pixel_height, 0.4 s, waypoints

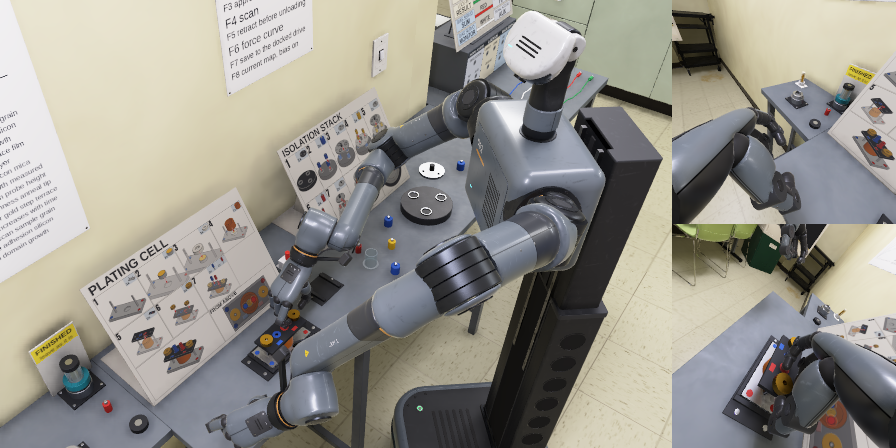R -95 1101 920, 0 100 1, -64 1 -76, 22, tips 17 20 107, 26 73 109, 6 43 75, -13 40 66. L -180 1038 628, -28 77 58, 82 -12 56, 23, tips 17 -19 108, 26 -73 109, 6 -44 75, -13 -41 67. Base. Camera 1167, 0 67 75, 100 0 0

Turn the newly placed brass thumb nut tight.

R291315066499412499501t500500500i500500500m500501499r500501500 L236414129500500500501t500500500i500500500m500499500r500500500 B500500499
